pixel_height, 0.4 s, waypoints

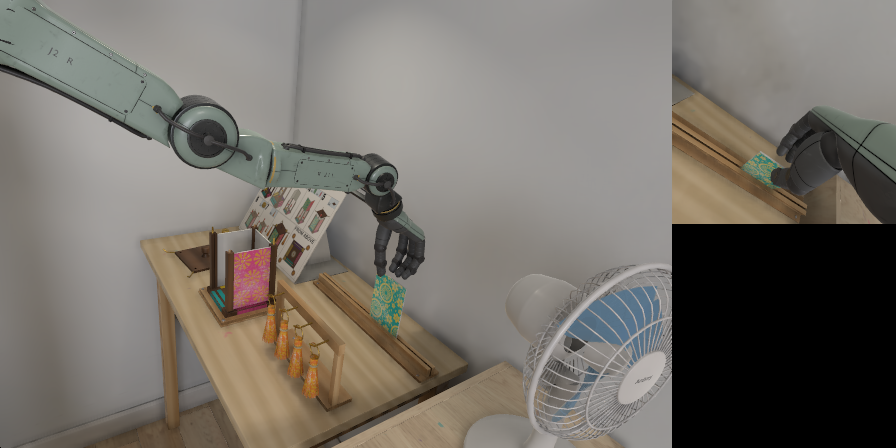R 175 475 897, -8 99 -6, 83 10 55, 22, tips 19 36 149, 27 77 150, 5 77 150, -16 77 146. Base. Camera 660, 4 39 92, 99 -10 0

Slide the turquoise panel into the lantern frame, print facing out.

R381305077500500500499t500500500m500500500r500500500 B500500500
